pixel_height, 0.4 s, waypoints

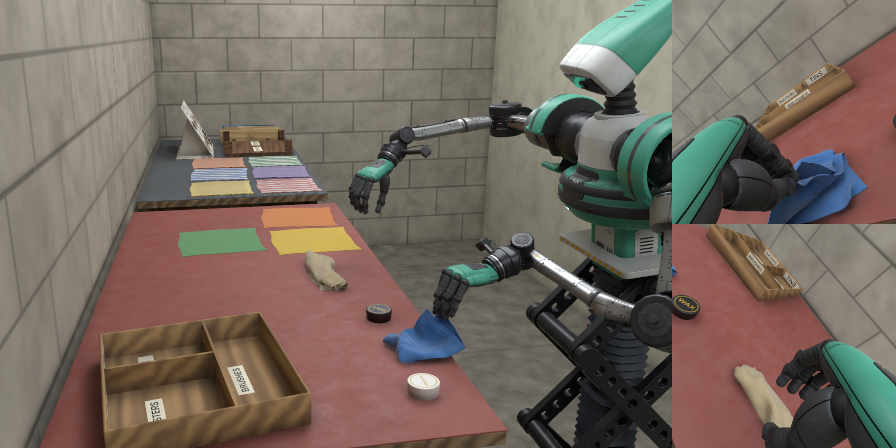R 95 455 1722, -13 98 -12, -69 -18 -70, 40, tips 15 19 124, 21 74 125, 4 75 125, -12 75 121, -28 77 109. L 219 564 1297, -49 85 -18, 77 52 36, 0, tips 13 -43 124, 21 -49 125, 3 -50 126, -13 -47 122, -27 -49 109. Base. Camera 641, 0 28 96, 100 0 0

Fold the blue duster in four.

R371208185500500500501t500500500i500500500m500500500r500500500l500501500 L435300101504509499500t505473487i499516492m501509495r500499499l500500500 B501500500
